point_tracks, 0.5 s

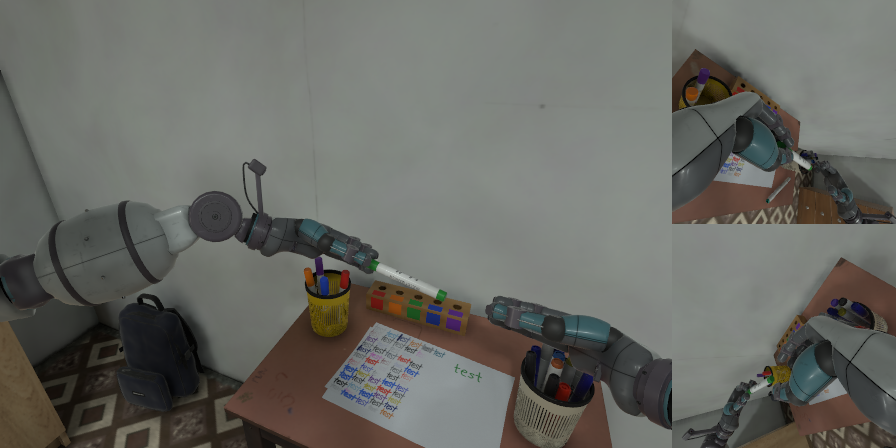R 231 122 519, -84 -24 49, 45 20 87, 40, tips 21 28 153, 33 88 155, 9 88 154. L 45 59 636, 85 35 -40, -39 -12 -91, 4, tips 23 -45 154, 34 -66 154, 9 -73 156. Base. Camera 595, -2 -89 -45
0: (606.9, 346.6, 0.460)
1: (501.3, 311.7, 0.493)
2: (504.4, 311.5, 0.545)
3: (0.021, 0.028, 0.153)
4: (0.033, 0.088, 0.155)
5: (0.009, 0.088, 0.154)
10: (304.1, 232.4, 0.684)
11: (359.7, 257.8, 0.625)
12: (364.3, 258.4, 0.647)
13: (0.023, -0.045, 0.154)
14: (0.034, -0.066, 0.154)
15: (0.009, -0.073, 0.156)
base: (0.000, 0.000, 0.000)

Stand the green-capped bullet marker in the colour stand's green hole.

0: (612.6, 347.0, 0.457)
1: (505.9, 312.5, 0.490)
2: (508.5, 312.3, 0.543)
10: (313.7, 202.8, 0.691)
11: (364.4, 243.3, 0.657)
12: (367.1, 241.9, 0.676)
13: (0.023, -0.057, 0.149)
14: (0.033, -0.062, 0.152)
15: (0.008, -0.064, 0.152)
